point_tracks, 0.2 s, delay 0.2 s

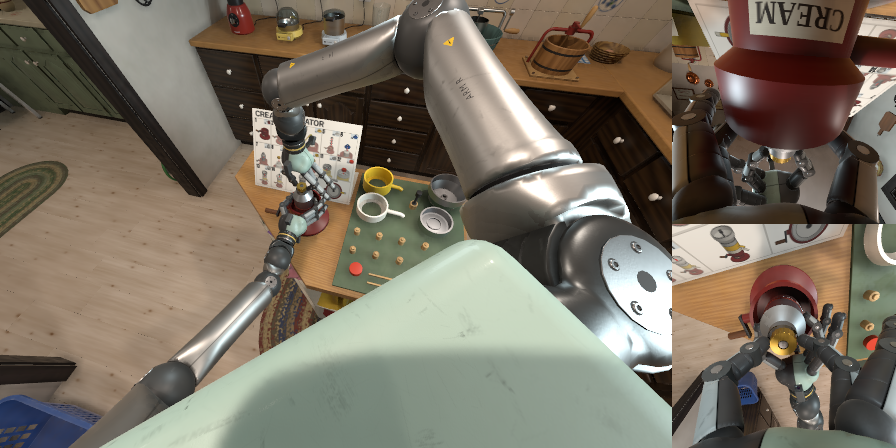R -111 -128 730, 0 54 84, 91 34 -22, 31, tips 0 -26 145, 23 102 129, 0 23 146, -23 103 129. L -113 -86 782, 25 -82 52, -97 -21 14, 62, tips 0 42 145, 23 -77 145, 0 -37 146, -23 -77 145. Base. Head -29 57. Camera 739, 0 -54 -84
0: (295.4, 154.4, 0.629)
1: (294.0, 181.4, 0.736)
2: (307.9, 186.1, 0.725)
3: (0.000, -0.026, 0.145)
4: (0.023, 0.102, 0.129)
5: (0.000, 0.023, 0.146)
6: (-0.023, 0.103, 0.129)
10: (290.3, 227.0, 0.720)
11: (291.4, 196.2, 0.788)
12: (313.7, 200.7, 0.776)
13: (0.000, 0.042, 0.145)
14: (0.023, -0.077, 0.145)
15: (0.000, -0.037, 0.146)
16: (-0.023, -0.077, 0.145)
base: (0.000, 0.000, 0.000)
head: (-0.500, 1.001)

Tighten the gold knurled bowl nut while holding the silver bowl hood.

0: (295.3, 154.5, 0.629)
1: (296.7, 182.4, 0.733)
2: (305.1, 185.3, 0.726)
3: (0.000, -0.023, 0.145)
4: (0.023, 0.103, 0.129)
5: (0.000, 0.020, 0.147)
10: (290.1, 227.2, 0.721)
11: (293.2, 196.9, 0.788)
12: (311.5, 200.6, 0.779)
13: (0.000, 0.016, 0.139)
14: (0.023, -0.078, 0.145)
15: (0.000, 0.002, 0.133)
16: (-0.023, -0.078, 0.145)
